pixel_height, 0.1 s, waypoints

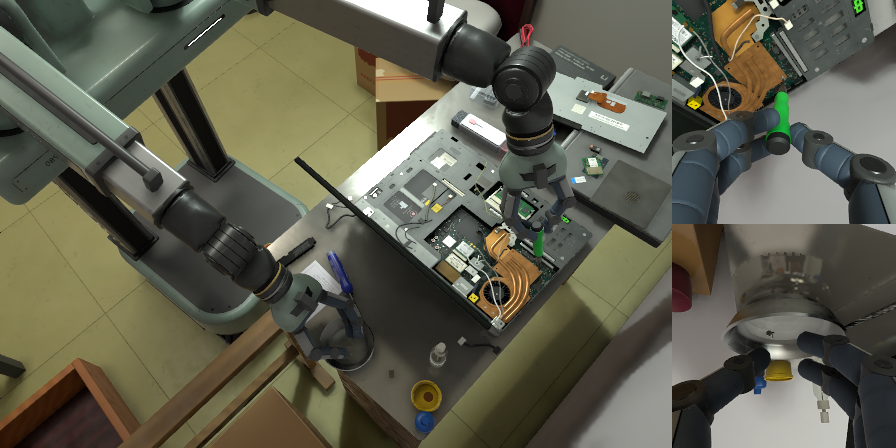R -60 792 220, 61 71 -36, 50 1 87, 20, tips 0 -19 146, 12 18 147, -12 18 147. L 244 693 361, 23 90 -38, 97 -20 13, 6, tips 0 11 145, 12 -11 146, -12 -13 146. Camera 828, -8 87 48, 100 10 0

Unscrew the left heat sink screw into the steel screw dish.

R345340036t500500500i500500500m500500500 L540227133501494505494t500485493i500511496m500513495
